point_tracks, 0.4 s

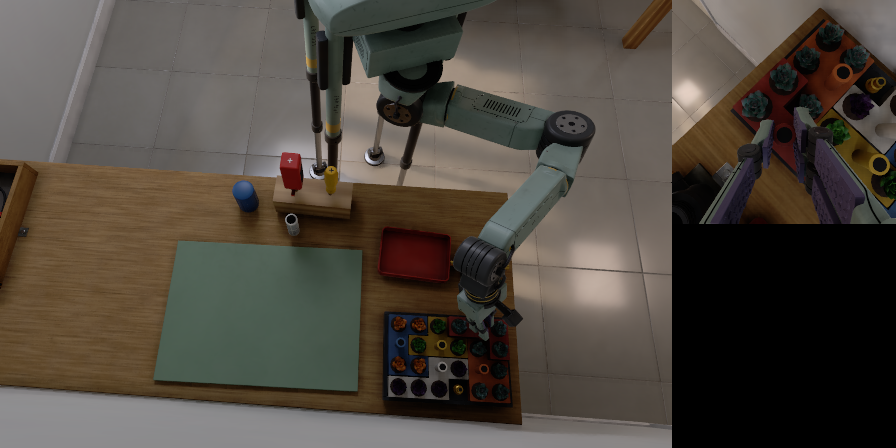R 317 216 973, 27 62 74, -76 61 -23, 18. Base. Camera 1085, 1 -34 -94
0: (481.0, 295.8, 0.884)
1: (488.9, 317.8, 0.978)
2: (476.7, 329.6, 0.969)
base: (0.000, 0.000, 0.000)

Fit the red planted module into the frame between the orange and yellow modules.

0: (479.3, 296.8, 0.893)
1: (484.4, 321.3, 0.984)
2: (478.1, 327.5, 0.980)
